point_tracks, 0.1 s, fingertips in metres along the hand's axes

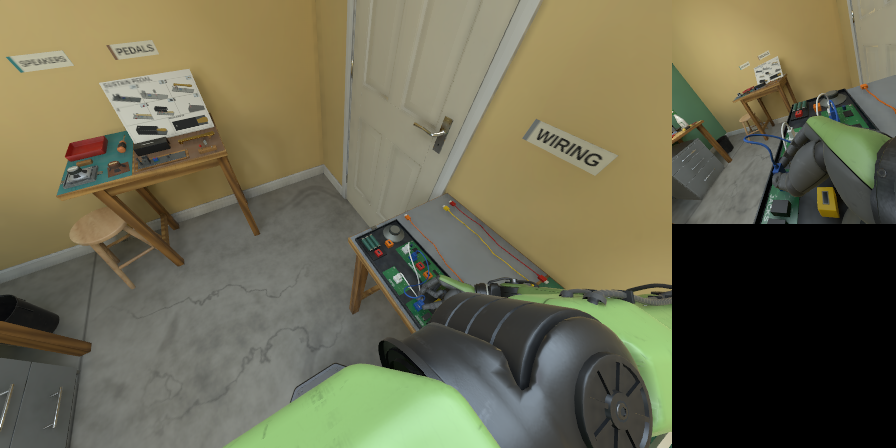R 257 228 657, -76 61 21, -41 -71 58, 3, tips 16 35 124, 16 60 125, 7 45 62, -10 43 55. Base. Head -29 52. Camera 701, 0 -62 -78
0: (458.5, 277.8, 0.633)
1: (425.2, 304.4, 0.650)
2: (420.2, 297.2, 0.664)
3 thumb: (0.016, 0.035, 0.124)
4 index: (0.016, 0.060, 0.125)
5 middle: (0.007, 0.045, 0.062)
6 ring: (-0.010, 0.043, 0.055)
base: (0.000, 0.000, 0.000)
head: (-0.500, 0.899)

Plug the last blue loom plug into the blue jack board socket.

0: (458.8, 278.5, 0.633)
1: (425.2, 304.6, 0.652)
2: (420.8, 298.4, 0.664)
3 thumb: (0.016, 0.055, 0.116)
4 index: (0.019, 0.040, 0.117)
5 middle: (0.007, 0.046, 0.062)
